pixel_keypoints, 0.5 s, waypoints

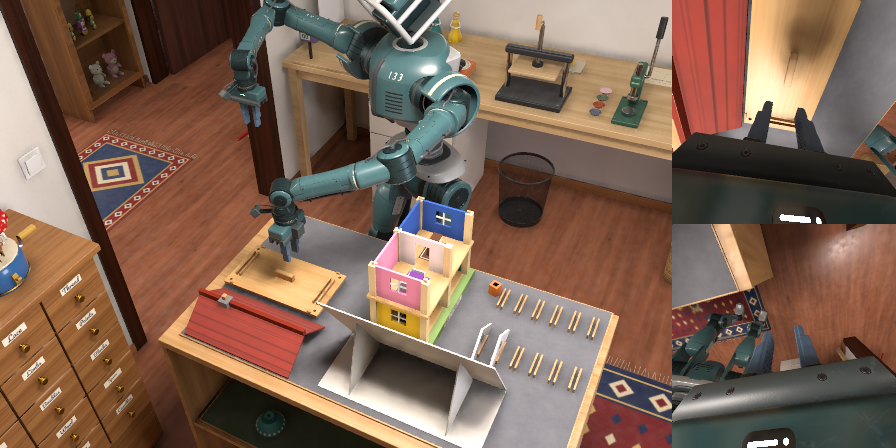R -263 -324 2153, 7 76 65, -87 -28 41, 30. L -123 78 1877, 7 76 65, 49 -59 64, 32. Base. Camera 1419, -6 -76 -65

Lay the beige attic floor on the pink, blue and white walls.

L440513535450552533440569534 B500500500
